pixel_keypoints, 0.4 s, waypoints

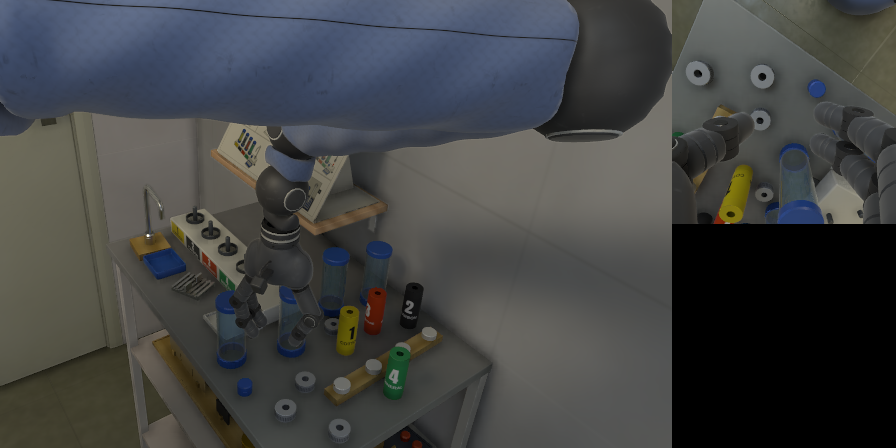R -101 176 955, -9 86 51, -92 -26 28, 50, tips 0 -37 177, 15 35 178, -15 35 178. Base. Camera 814, 8 -86 -51

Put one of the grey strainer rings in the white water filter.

R455671534471760532432738532t500500500i500500500m500500500 B500500500
